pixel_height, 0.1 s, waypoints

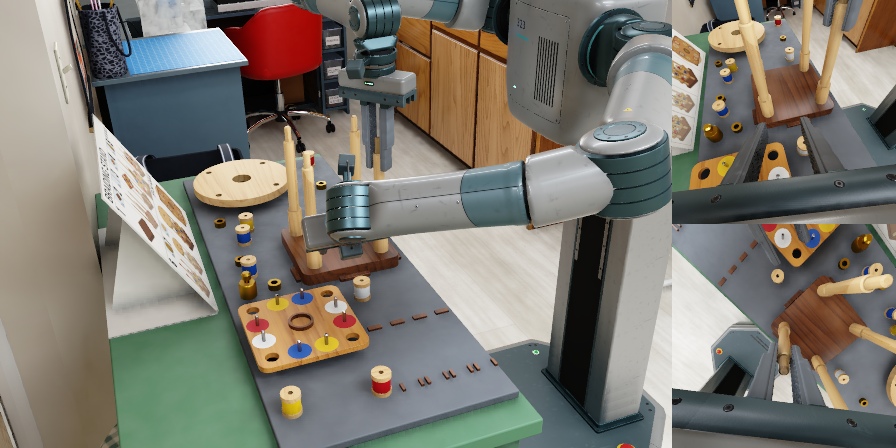R 51 523 1187, 0 100 0, -83 0 56, 18. L -24 607 1046, -9 63 77, 98 -6 17, 49. Base. Camera 749, -2 48 88, 100 5 0

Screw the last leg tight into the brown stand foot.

R378160226500625500482 L315258139460494493504 B501500500
